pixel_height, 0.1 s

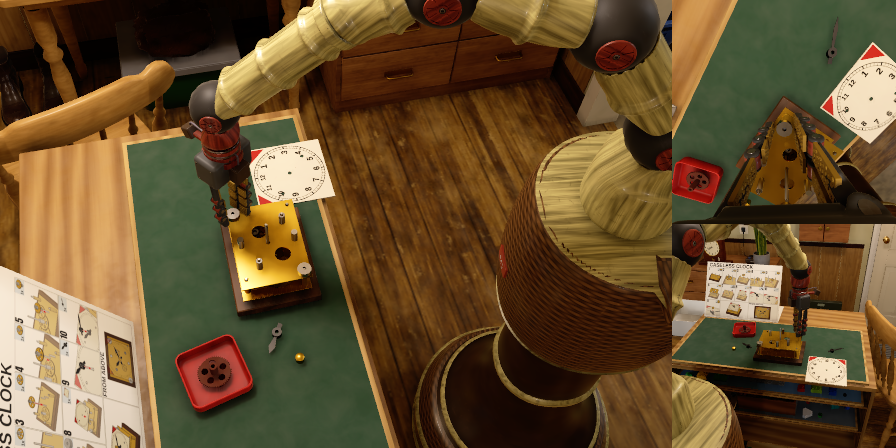R -169 1111 794, 0 100 0, 63 0 78, 32. Base. Camera 1220, 2 82 57, 100 -3 0

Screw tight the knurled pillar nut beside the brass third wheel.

R231210109500489500484 B500500500
